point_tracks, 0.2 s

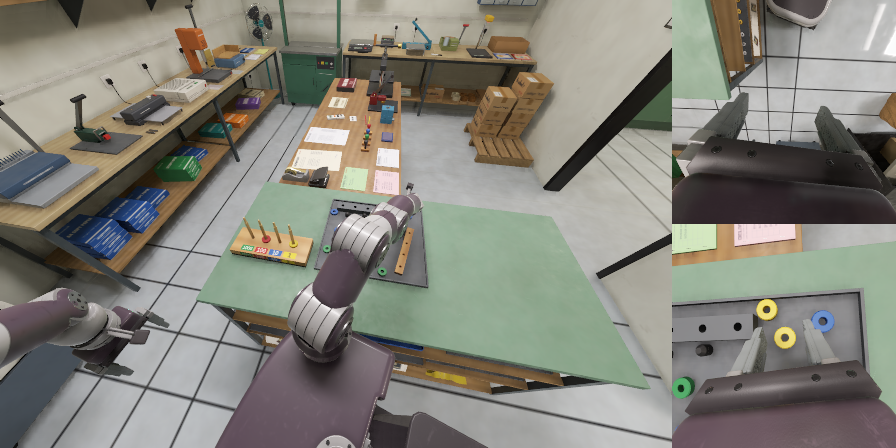R 280 -55 1019, 4 8 100, 100 5 -5, 52. L -453 287 529, 0 64 77, -32 73 -60, 94. Base. Head -65 50. Camera 802, 0 -64 -77
0: (403.5, 207.0, 0.899)
1: (388.7, 210.5, 1.020)
2: (404.7, 211.2, 1.017)
10: (102.5, 330.8, 0.437)
11: (121.6, 371.7, 0.495)
12: (162.2, 320.5, 0.564)
base: (0.000, 0.000, 0.000)
head: (-1.131, 0.873)

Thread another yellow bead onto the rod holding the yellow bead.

0: (402.0, 208.9, 0.911)
1: (387.9, 212.5, 1.032)
2: (402.8, 213.1, 1.029)
10: (102.4, 330.8, 0.437)
11: (121.5, 371.8, 0.495)
12: (162.2, 320.5, 0.563)
